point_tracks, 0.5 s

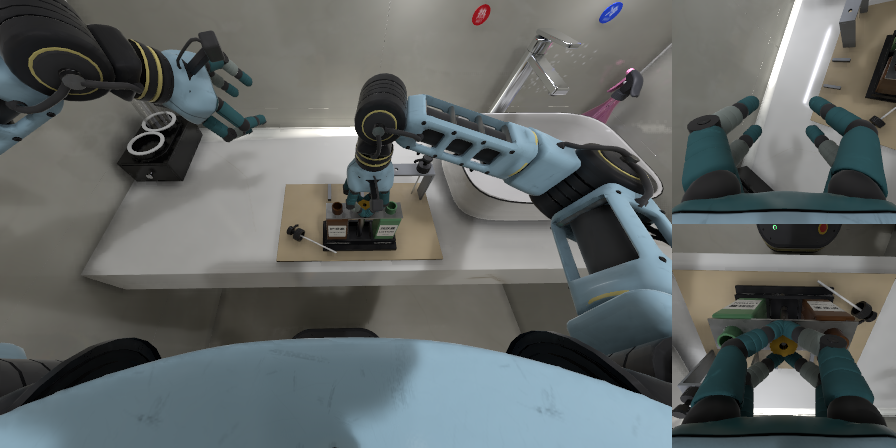R 62 -41 491, 1 50 86, -100 4 -2, 0, tips 20 -4 129, 19 3 130, -19 7 129, -19 -6 129. L -160 -209 394, 43 -22 87, 32 94 8, 51, tips 19 34 131, 19 -34 131, -19 -34 131, -19 34 131. Camera 563, 0 -50 -86
0: (370.4, 164.4, 0.388)
1: (367.8, 204.1, 0.491)
2: (358.7, 204.5, 0.491)
3: (0.020, -0.004, 0.129)
4: (0.019, 0.003, 0.130)
5: (-0.019, 0.007, 0.129)
6: (-0.019, -0.006, 0.129)
10: (170.5, 81.4, 0.289)
11: (251.0, 123.9, 0.396)
12: (236.8, 83.9, 0.391)
13: (0.019, 0.034, 0.131)
14: (0.019, -0.034, 0.131)
15: (-0.019, -0.034, 0.131)
16: (-0.019, 0.034, 0.131)

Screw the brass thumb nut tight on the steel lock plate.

0: (370.8, 164.2, 0.387)
1: (374.8, 203.8, 0.491)
2: (352.3, 204.7, 0.490)
3: (0.019, -0.023, 0.131)
4: (0.019, 0.024, 0.131)
5: (-0.019, 0.024, 0.131)
6: (-0.019, -0.023, 0.131)
10: (170.6, 81.3, 0.289)
11: (251.1, 124.0, 0.396)
12: (236.9, 83.8, 0.391)
14: (0.019, -0.033, 0.131)
15: (-0.019, -0.033, 0.131)
16: (-0.019, 0.033, 0.131)
